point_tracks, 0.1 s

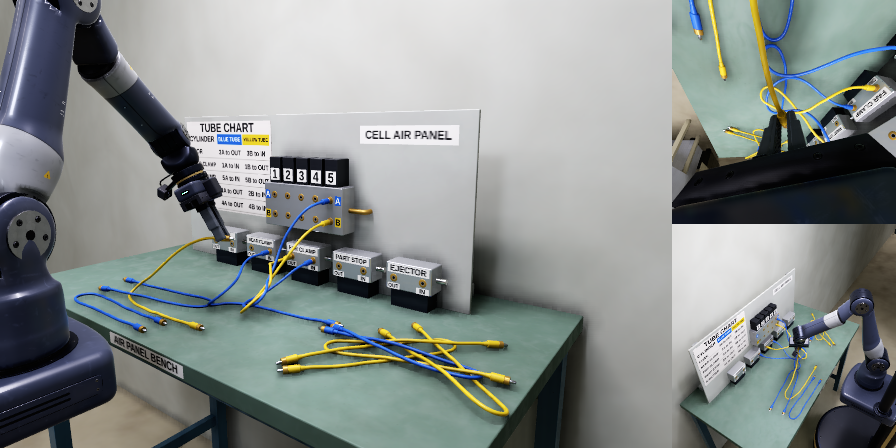R -243 22 1039, 46 88 10, 13 -18 97, 11. Base. Camera 390, -1 -98 -20
0: (192.6, 182.8, 1.026)
1: (217.5, 234.8, 1.023)
2: (222.8, 231.8, 1.054)
base: (0.000, 0.000, 0.000)

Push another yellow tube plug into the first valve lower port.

0: (198.4, 176.4, 1.042)
1: (226.7, 225.8, 1.059)
2: (227.6, 224.0, 1.079)
